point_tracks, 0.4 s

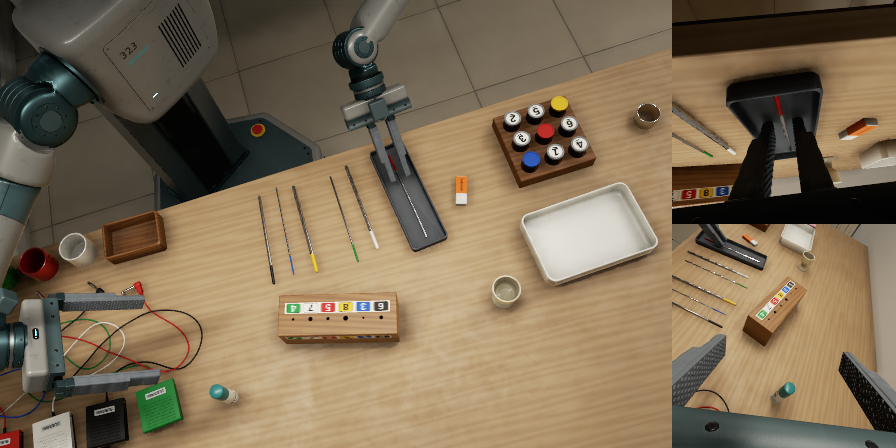R -295 174 968, 85 4 53, 35 71 -61, 128. L 126 -104 1286, 35 88 31, 93 -37 1, 20. Camera 1185, -14 -37 -92
0: (56.9, 341.9, 0.905)
1: (134.2, 299.2, 1.014)
2: (150.1, 378.7, 0.923)
10: (377.9, 116.1, 1.248)
11: (406.5, 167.8, 1.286)
12: (387.9, 175.2, 1.286)

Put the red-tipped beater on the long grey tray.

0: (56.9, 341.8, 0.905)
1: (134.2, 299.2, 1.014)
2: (150.0, 378.6, 0.923)
10: (374.2, 99.8, 1.206)
11: (406.1, 152.9, 1.244)
12: (382.8, 162.2, 1.244)
